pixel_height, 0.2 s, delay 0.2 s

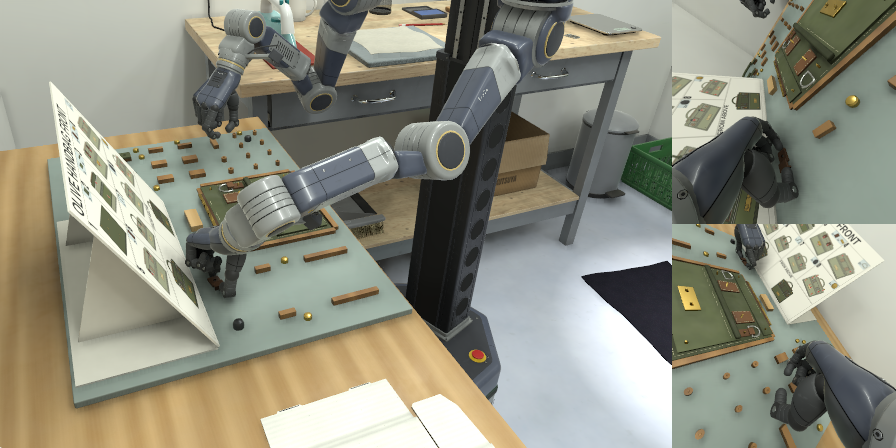R -222 567 1194, 1 100 0, -52 0 -86, 11, tips 18 29 107, 18 65 108, 7 44 74, -10 41 66, -21 39 59. L -171 631 769, -23 97 -12, 55 2 -83, 16, tips 17 -25 106, 17 -68 108, 6 -44 67, -10 -40 60, -21 -40 54. Base. Camera 640, 2 55 84, 100 -4 0

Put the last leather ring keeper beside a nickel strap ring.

R222135074500500500501t500500500i500501500r500500500l500500500 L225278009500500500485t500494498i501508497m500500497r500499497l500499498 B500500500
